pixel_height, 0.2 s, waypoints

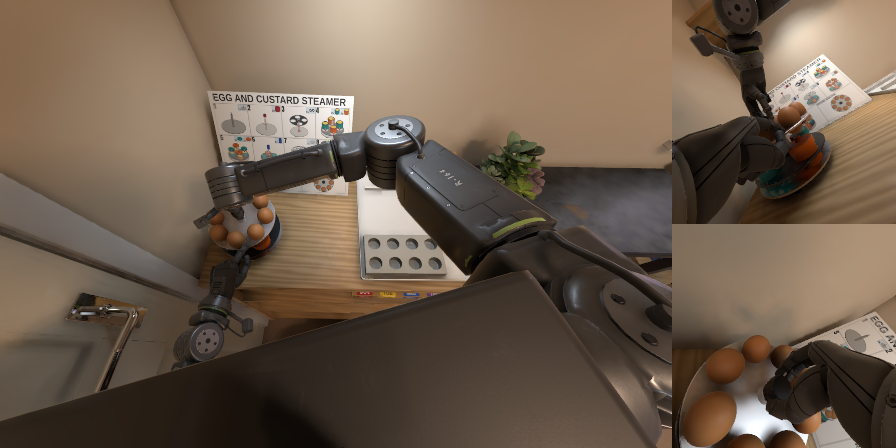R -260 494 323, 1 100 0, -65 1 76, 27, tips 13 19 104, 21 58 105, 5 59 106, -9 36 47, -18 35 42. L -234 564 200, 15 77 62, 10 61 -78, 0, tips 28 -65 79, 25 -92 102, 4 -33 53, -8 -32 50, -19 -32 46. Base. Head -15 60. Camera 631, 0 87 50, 100 0 0

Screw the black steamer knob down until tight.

R237210136499434500503t499498500i500501500m500501500r500499501l500500500 L246264065498500500500t500500500i499506502m500500500r500501500l500500500 B500500500 E501500
